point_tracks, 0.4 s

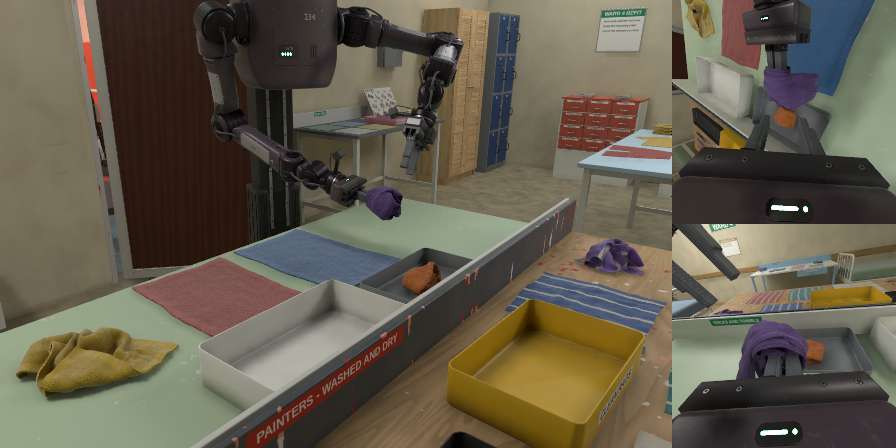R 116 -57 1347, 84 38 -38, -51 32 -80, 4. L 190 -151 1359, -31 94 -14, 41 27 87, 40. Base. Camera 562, 0 -95 -31
0: (340.5, 185.3, 1.393)
1: (381.1, 200.2, 1.357)
2: (377.0, 202.8, 1.338)
10: (419.8, 124.8, 1.376)
11: (409.9, 170.1, 1.386)
12: (403.5, 161.9, 1.333)
base: (0.000, 0.000, 0.000)

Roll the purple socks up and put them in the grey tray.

0: (340.5, 185.3, 1.393)
1: (381.1, 200.1, 1.357)
2: (377.0, 202.8, 1.337)
10: (419.8, 124.8, 1.376)
11: (409.9, 170.2, 1.386)
12: (403.5, 161.9, 1.333)
